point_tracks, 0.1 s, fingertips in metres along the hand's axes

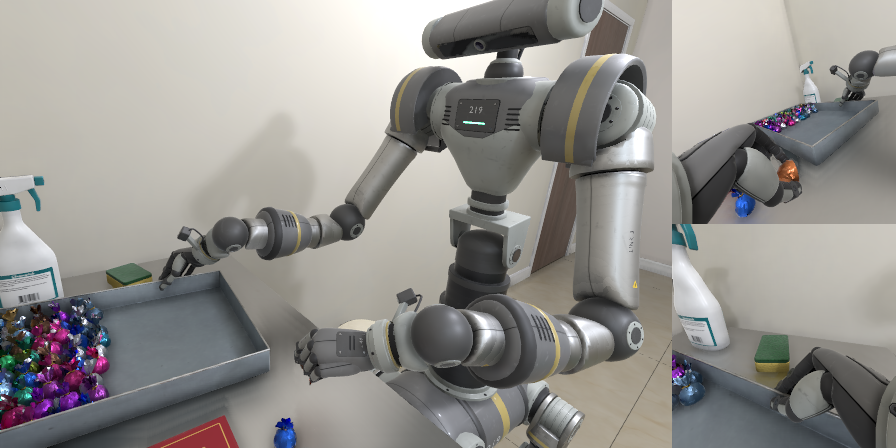R -382 132 785, -56 82 -12, -58 -28 77, 0, tips 13 31 104, 17 42 105, 3 43 104, -11 41 103, -24 40 92. L -36 204 530, -44 61 65, 90 32 31, 13, tips 13 -21 105, 13 -58 106, 5 -37 56, -8 -34 50, -18 -34 45. Camera 425, 6 -95 -31
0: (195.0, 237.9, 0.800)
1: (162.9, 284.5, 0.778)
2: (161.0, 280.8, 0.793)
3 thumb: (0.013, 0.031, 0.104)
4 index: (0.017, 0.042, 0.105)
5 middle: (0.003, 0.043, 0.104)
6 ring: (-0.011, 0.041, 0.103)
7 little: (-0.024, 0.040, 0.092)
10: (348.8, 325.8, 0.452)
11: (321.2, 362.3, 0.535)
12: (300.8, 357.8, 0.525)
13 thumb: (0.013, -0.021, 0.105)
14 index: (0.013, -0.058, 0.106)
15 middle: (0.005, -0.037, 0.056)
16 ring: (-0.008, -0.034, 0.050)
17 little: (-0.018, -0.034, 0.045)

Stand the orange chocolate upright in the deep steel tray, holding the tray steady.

0: (195.2, 238.1, 0.799)
1: (163.0, 284.7, 0.777)
2: (161.1, 281.0, 0.792)
3 thumb: (0.014, 0.045, 0.099)
4 index: (0.017, 0.036, 0.103)
5 middle: (0.003, 0.042, 0.104)
6 ring: (-0.010, 0.037, 0.101)
10: (333.1, 305.0, 0.464)
11: (304.8, 352.0, 0.535)
12: (292.5, 348.0, 0.531)
13 thumb: (0.013, -0.027, 0.104)
14 index: (0.013, -0.052, 0.104)
16 ring: (-0.008, -0.035, 0.050)
